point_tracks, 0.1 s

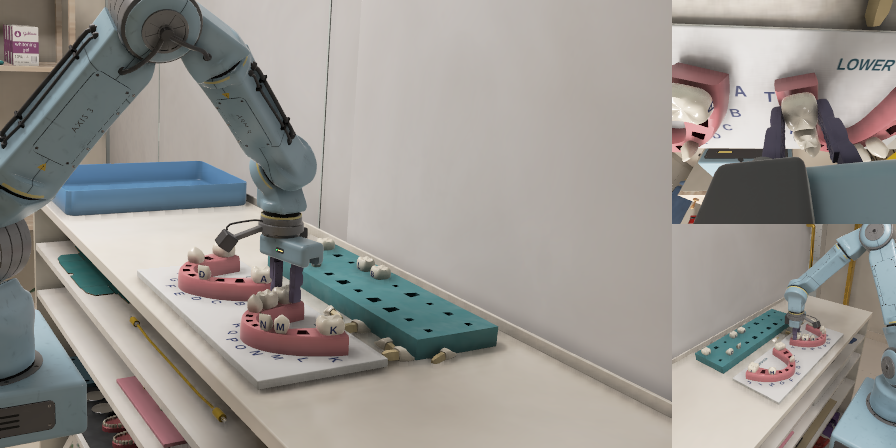R -89 100 1325, -5 97 23, 69 20 -69, 32. Base. Camera 471, 6 -97 -23
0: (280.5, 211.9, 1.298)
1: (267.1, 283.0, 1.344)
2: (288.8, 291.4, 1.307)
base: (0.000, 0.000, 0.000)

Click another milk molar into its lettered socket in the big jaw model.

0: (281.7, 210.1, 1.298)
1: (274.2, 283.5, 1.332)
2: (282.6, 286.8, 1.319)
